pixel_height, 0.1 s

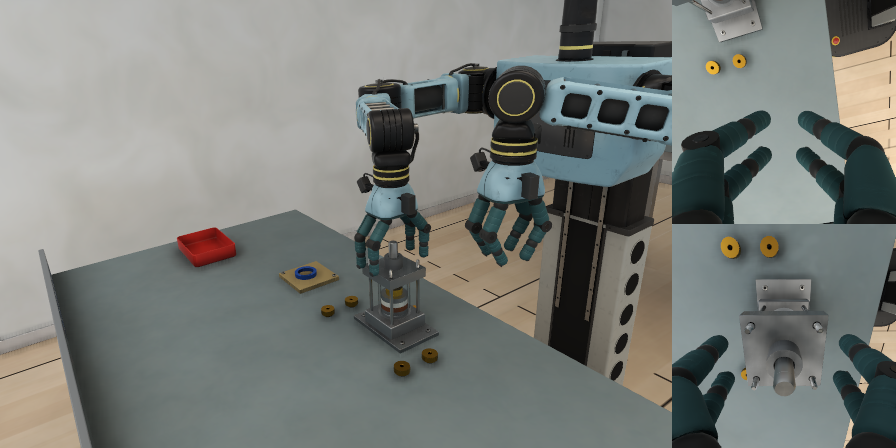R 77 383 799, 0 100 0, 84 0 54, 94, tips 19 -55 131, 19 55 131, -19 54 131, -19 -55 131. L 228 319 666, 0 100 1, 95 0 30, 22, tips 19 19 131, 19 -19 131, -19 -19 131, -19 19 131. Base. Camera 530, -2 37 93, 100 6 0

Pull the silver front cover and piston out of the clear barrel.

R392265125500500500501t500500500i500500500m500500500r500500500 L505248211500500500501t500500500i500499500m500500500r500500500 B500500500
